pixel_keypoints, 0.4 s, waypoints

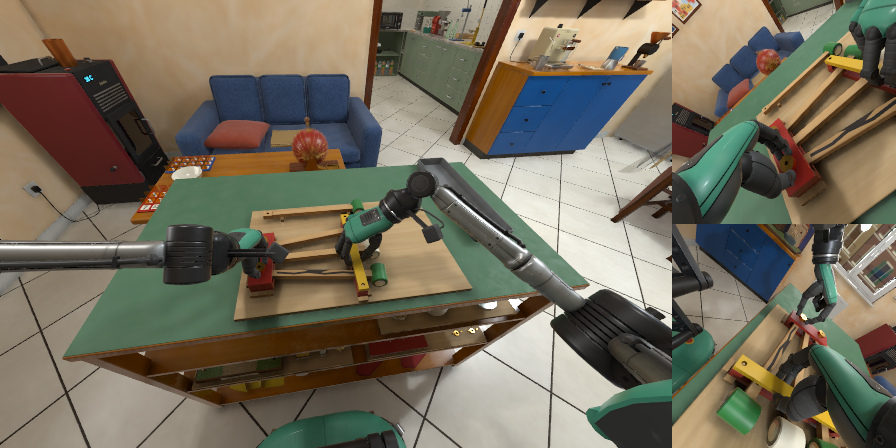R 49 80 530, -7 71 70, -99 5 -15, 18, tips 15 32 124, 24 64 126, 6 64 126, -10 43 56, -22 42 51. L -169 94 491, -1 68 73, 1 73 -68, 19, tips 14 -30 124, 24 -64 125, 6 -65 125, -10 -43 56, -22 -41 51. Base. Head -8 37. Camera 484, 2 -71 -71

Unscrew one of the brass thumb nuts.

R528495501524549499515550503t501511497i499494499m500495499r500500500l500500500 L409506507426565521419556487t503485496i499506499m500507497r500500500l500500500 B500500500
